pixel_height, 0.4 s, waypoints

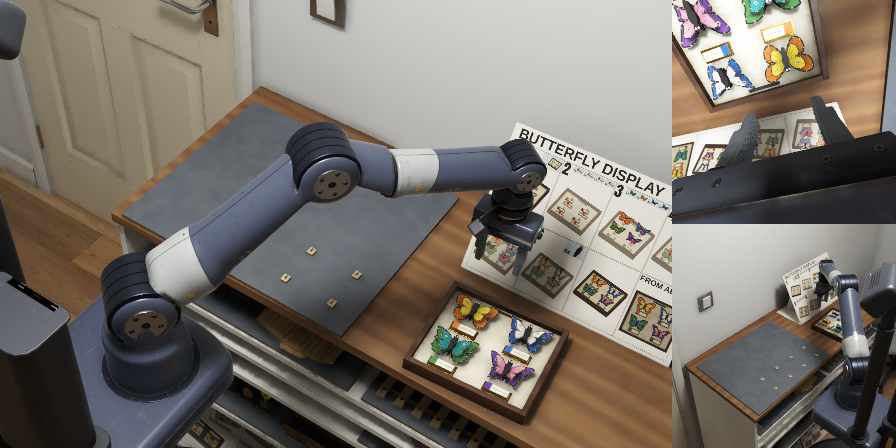R 327 1296 1167, 0 100 0, -86 0 50, 60. Base. Camera 1443, 2 72 69, 100 -3 0

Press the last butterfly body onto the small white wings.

R468227160500500500500
